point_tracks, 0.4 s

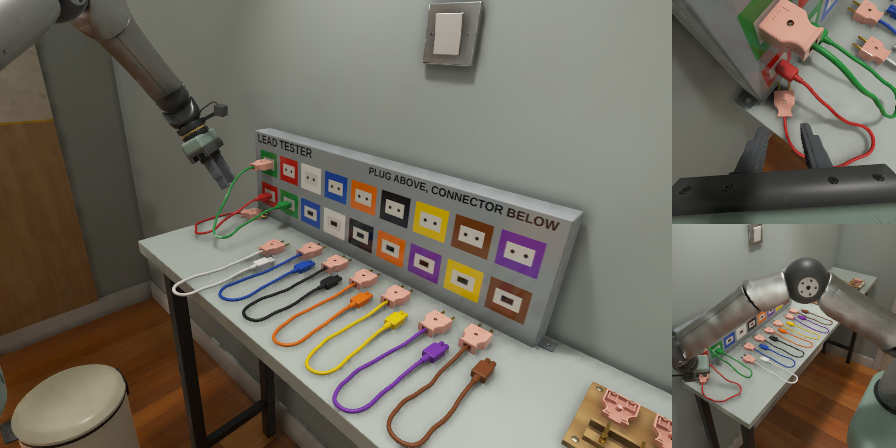R -265 -105 962, 47 82 34, -5 41 -91, 38. Camera 403, 4 -91 -41
0: (196.6, 135.3, 0.921)
1: (229.1, 175.9, 0.988)
2: (221.8, 183.2, 0.936)

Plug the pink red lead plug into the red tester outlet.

0: (208.4, 156.0, 0.944)
1: (239.5, 194.8, 1.009)
2: (231.8, 202.9, 0.956)
